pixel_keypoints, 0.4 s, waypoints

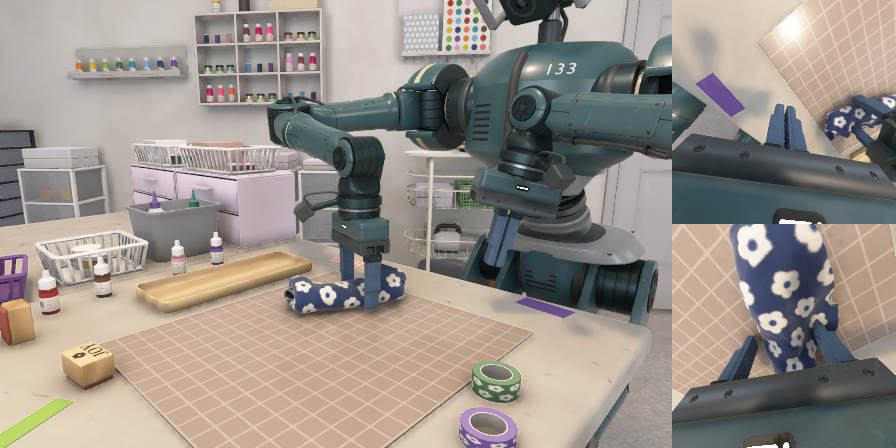R 36 106 708, 1 98 20, -38 -18 90, 76. L 231 48 654, -20 95 23, -98 -22 3, 2. Base. Camera 271, -1 -98 -21

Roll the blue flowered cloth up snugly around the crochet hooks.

R522491501534616508511590495 L683426495651544496669550495 B500500500
